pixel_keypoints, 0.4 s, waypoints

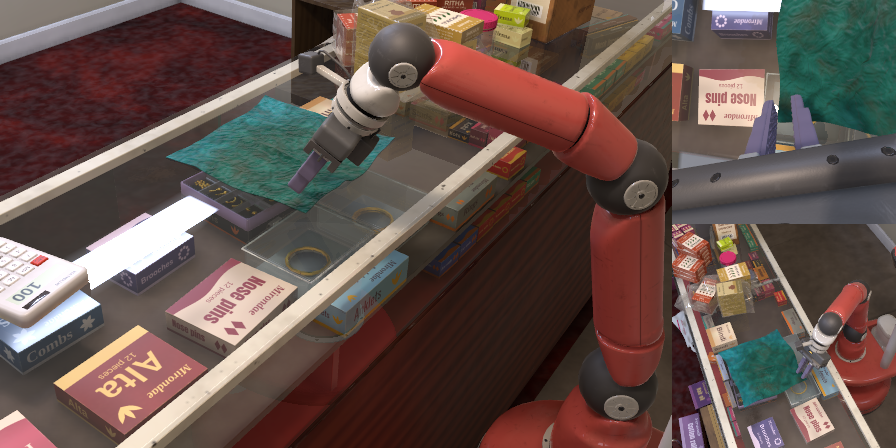R -44 -61 1045, -54 59 61, 32 -52 79, 17. Camera 1510, 4 -82 -57

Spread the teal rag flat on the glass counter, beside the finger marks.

R571303426507431415534384456
